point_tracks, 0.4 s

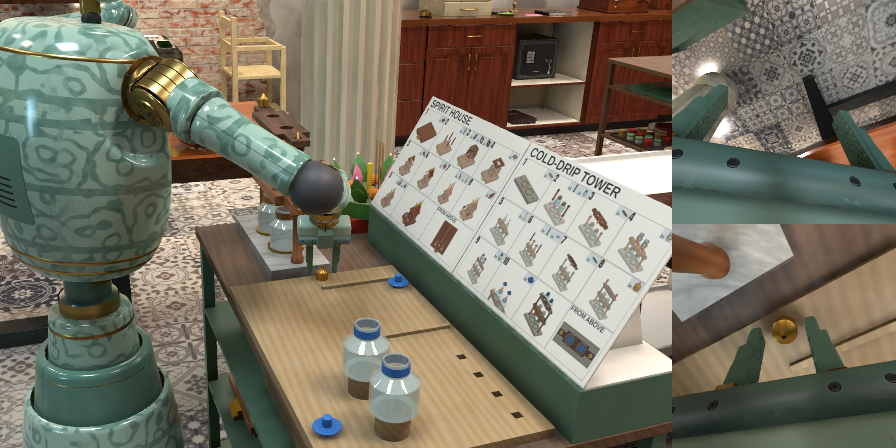R -30 93 1682, -5 84 54, 100 0 9, 43. L -554 -330 2016, -2 93 37, -95 -13 27, 110. Base. Camera 1520, 2 -93 -37
0: (323.3, 219.3, 1.617)
1: (306.9, 265.6, 1.679)
2: (335.5, 265.3, 1.685)
10: (120.6, 51.3, 1.972)
11: (102.7, 95.3, 2.034)
12: (146.2, 99.6, 1.999)
base: (0.000, 0.000, 0.000)

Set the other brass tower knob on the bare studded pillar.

0: (323.5, 225.0, 1.622)
1: (307.1, 270.9, 1.684)
2: (335.6, 270.6, 1.690)
10: (120.6, 51.3, 1.972)
11: (102.6, 95.3, 2.034)
12: (146.2, 99.6, 1.999)
